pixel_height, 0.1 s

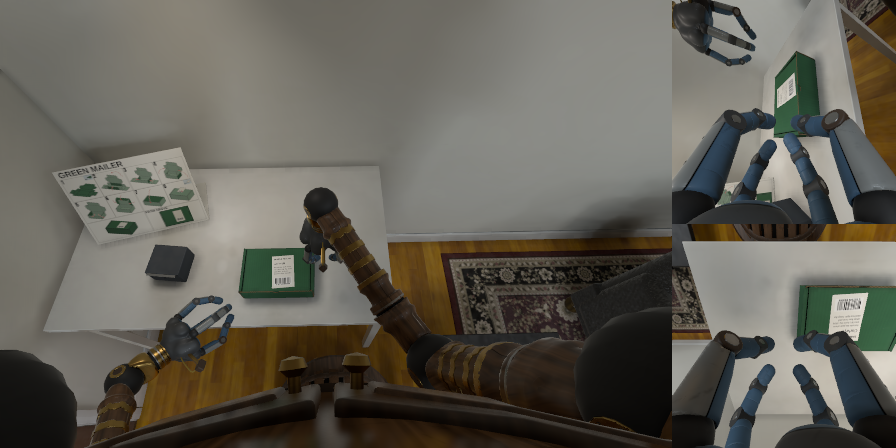R -35 937 422, 0 100 4, -72 -3 69, 45, tips 0 -32 179, 32 0 179, 0 33 179, -33 0 179. L -335 978 240, 62 36 69, 56 41 -72, 37, tips 0 27 179, 29 -1 179, 0 -30 179, -13 0 179. Base. Camera 1140, 0 88 48, 100 0 0

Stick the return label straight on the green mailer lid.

done
